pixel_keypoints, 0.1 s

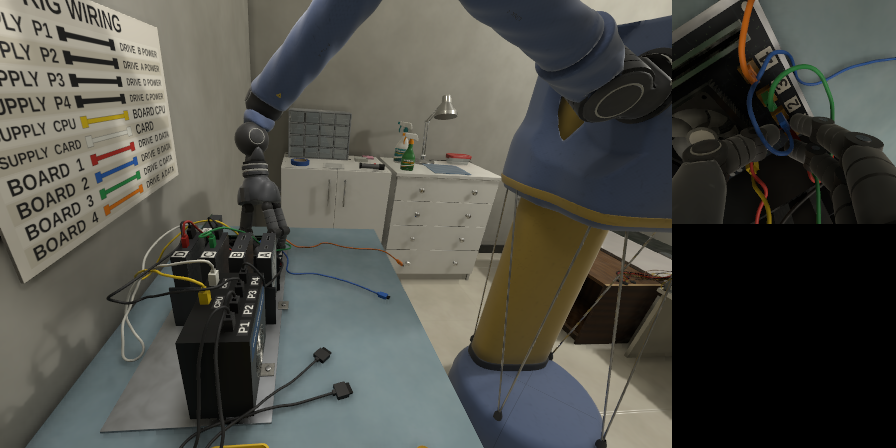R -172 65 718, 9 99 9, 88 -4 -47, 7, tips 0 -16 176, 15 16 178, -15 12 177. Base. Camera 1231, 7 -91 -41

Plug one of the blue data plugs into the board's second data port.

R422455495422530497434530492t500497500i500501500m500508502 B500500500
